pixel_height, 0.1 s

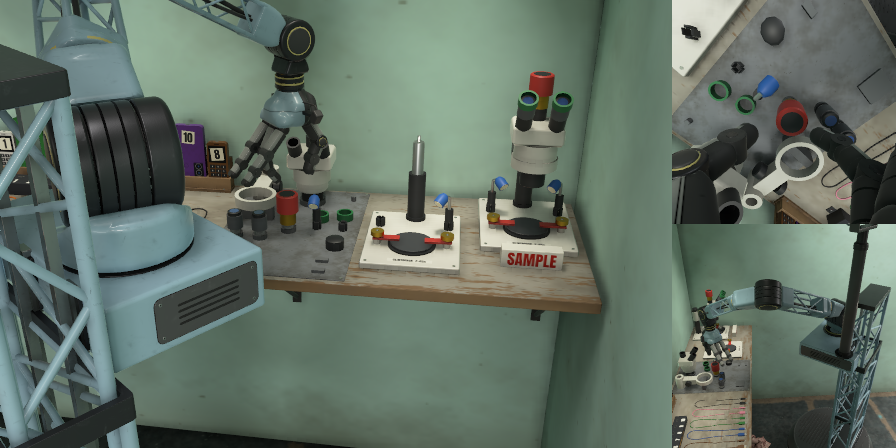R -96 573 1491, 0 100 0, -82 0 -57, 58, tips 0 -41 175, 30 124 157, 0 40 178, -30 122 159. Base. Camera 717, 0 43 90, 100 1 0

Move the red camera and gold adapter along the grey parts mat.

R284177124500498500500t500499500i500499500m500500500r500503497 B500500500
